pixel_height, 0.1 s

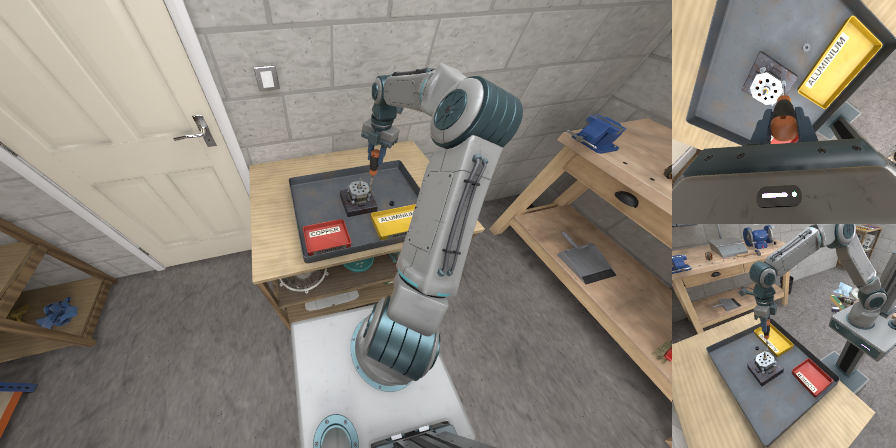R 140 489 669, -1 100 -1, 78 0 -62, 31. Base. Camera 756, 0 79 61, 100 0 0

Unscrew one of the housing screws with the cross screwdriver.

R374156271499550500469 B500500500
